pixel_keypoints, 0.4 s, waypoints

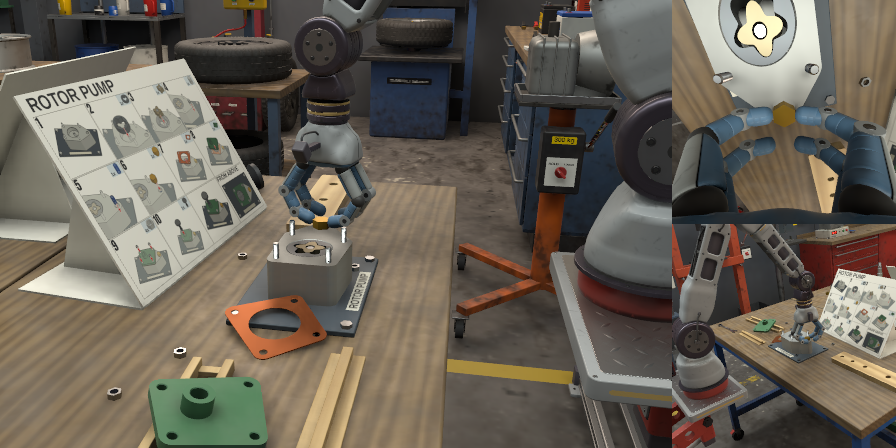R -13 -3 991, -2 94 35, -91 -16 38, 21, tips 19 -18 131, 18 19 131, -18 19 131, -18 -18 130. Base. Camera 405, 1 -94 -34

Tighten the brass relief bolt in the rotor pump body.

R491377501497499504483495497t500507496i500487494m500487495r500512495
